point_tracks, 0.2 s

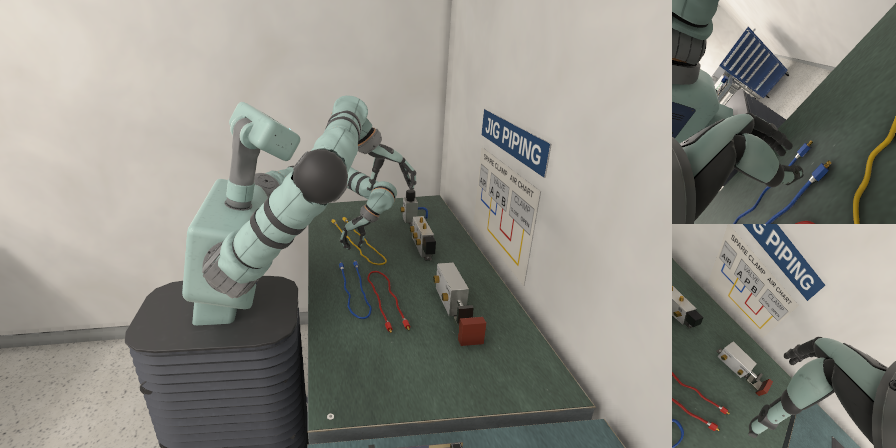R 133 -95 1034, 5 89 45, 100 -7 2, 81, tips 13 -10 103, 18 89 104, 3 90 105. L 61 70 1422, 5 90 44, 100 -7 3, 25, tips 12 -21 105, 18 -58 105, 4 -58 105. Base. Camera 781, -5 -90 -44
0: (389.7, 136.1, 0.980)
1: (369.0, 185.8, 1.033)
2: (409.8, 183.0, 1.035)
3: (0.013, -0.010, 0.103)
4: (0.018, 0.089, 0.104)
5: (0.003, 0.090, 0.105)
10: (351.9, 211.5, 1.369)
11: (359.6, 243.4, 1.422)
12: (346.4, 244.4, 1.421)
13: (0.012, -0.021, 0.105)
14: (0.018, -0.058, 0.105)
15: (0.004, -0.058, 0.105)
base: (0.000, 0.000, 0.000)

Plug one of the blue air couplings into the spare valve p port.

0: (389.8, 136.2, 0.980)
1: (369.1, 185.8, 1.033)
2: (410.0, 183.0, 1.035)
10: (351.5, 220.3, 1.383)
11: (360.3, 251.3, 1.436)
12: (346.9, 252.8, 1.434)
13: (0.012, -0.020, 0.105)
14: (0.018, -0.060, 0.105)
15: (0.004, -0.059, 0.105)
